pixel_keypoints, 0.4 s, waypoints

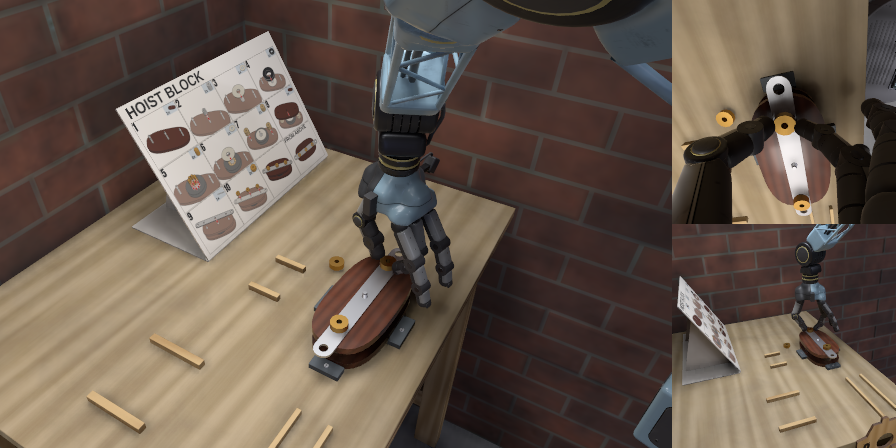R 86 51 913, -2 77 64, 70 46 -54, 22, tips 0 -23 176, 30 95 176, 0 23 178, -30 98 175. Camera 688, 2 -78 -63

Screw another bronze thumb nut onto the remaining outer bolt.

R557459501547539499554554503t500506498i500500500m500486495r500500500
